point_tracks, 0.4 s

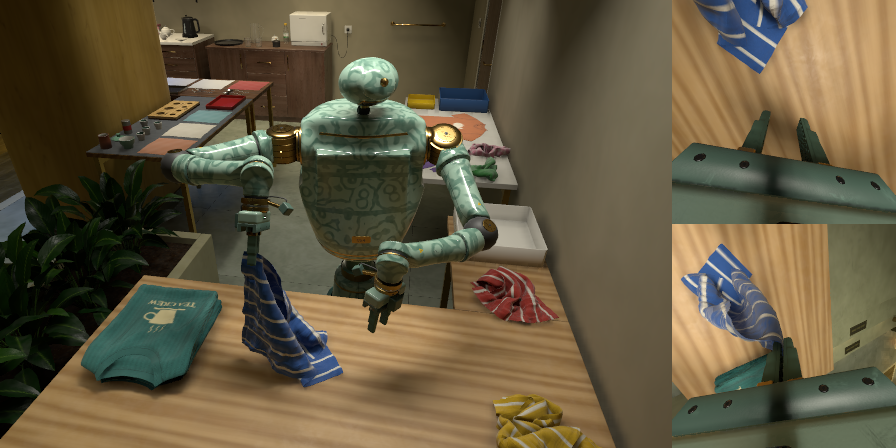R -204 88 1121, -7 99 8, -14 7 -99, 2. L 110 261 1203, -13 85 50, 69 -28 66, 38. Base. Camera 1801, 0 -86 -51
0: (254.2, 210.2, 1.112)
1: (253.0, 258.5, 1.132)
2: (250.1, 259.9, 1.110)
10: (385.5, 286.5, 1.143)
11: (383.8, 317.8, 1.223)
12: (369.7, 327.3, 1.184)
base: (0.000, 0.000, 0.000)

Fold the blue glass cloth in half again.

0: (254.2, 210.2, 1.112)
1: (252.8, 258.5, 1.131)
2: (250.2, 259.8, 1.111)
10: (385.4, 286.5, 1.143)
11: (383.7, 317.8, 1.223)
12: (369.6, 327.3, 1.184)
